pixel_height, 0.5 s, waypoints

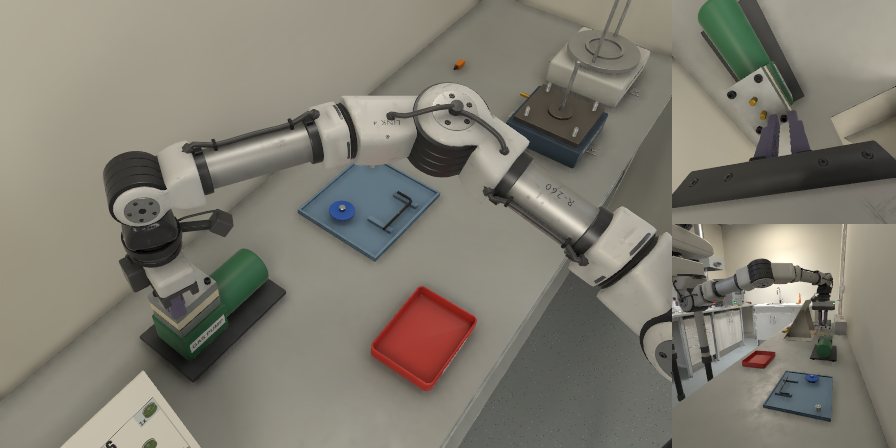R -204 721 484, 1 100 0, 58 0 -82, 15. Base. Camera 866, 2 75 66, 100 -3 0

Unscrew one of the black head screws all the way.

R173302145500493500485 B500500500
